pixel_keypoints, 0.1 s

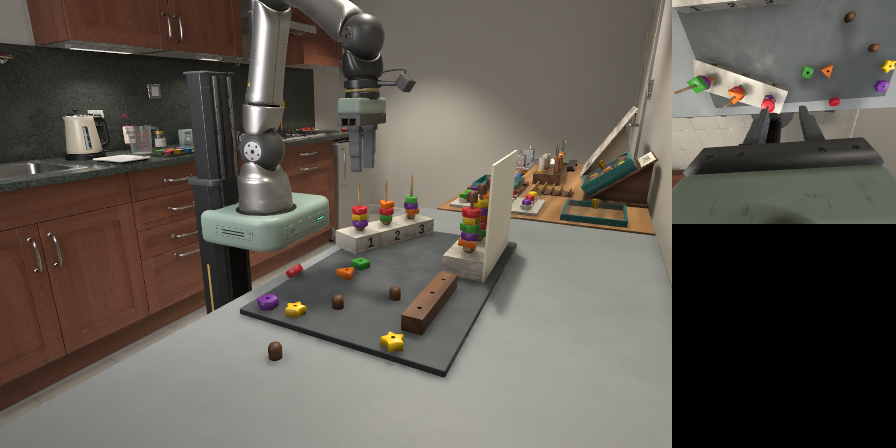R 51 -116 813, 2 96 28, -50 25 -83, 42. Base. Camera 314, -2 -96 -28

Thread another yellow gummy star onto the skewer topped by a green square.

R529311436536409440521417436 B500500500
